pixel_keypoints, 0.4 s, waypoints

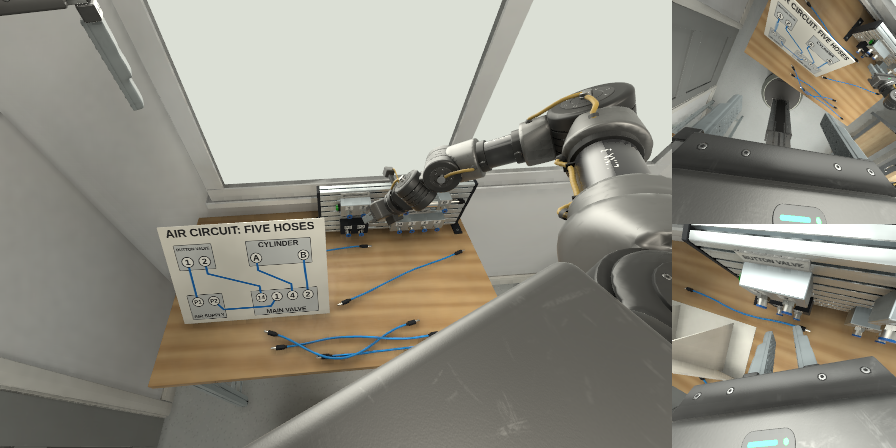R 105 -20 821, -38 28 88, 83 -32 46, 26. L -255 -107 255, 0 63 78, 89 -35 29, 110. Base. Head -27 51. Camera 808, 0 -63 -78

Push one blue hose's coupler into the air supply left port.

R560493579531516562538502564 L104093499 B500500500 E500499
